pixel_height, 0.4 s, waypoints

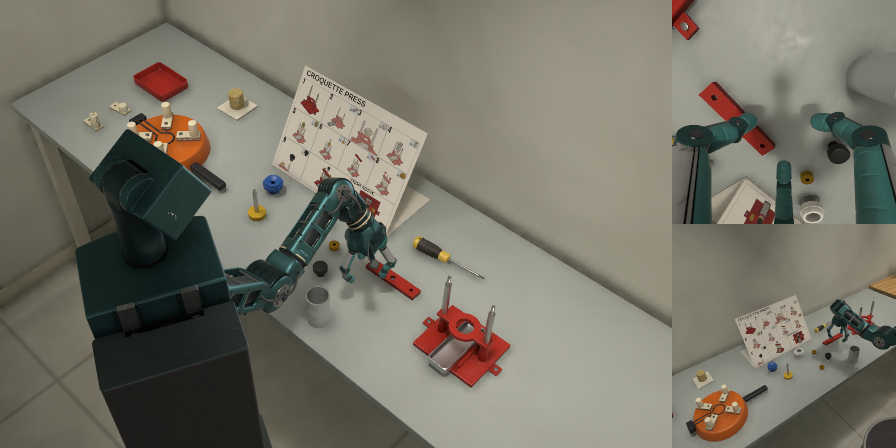R 51 1451 1204, 0 100 0, -94 0 34, 68, tips 0 -43 153, 37 21 153, -37 21 153. Base. Camera 1537, -1 73 68, 100 1 0

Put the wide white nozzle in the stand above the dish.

R364267086500500500501t500500500i500500500m500500500 B606502521
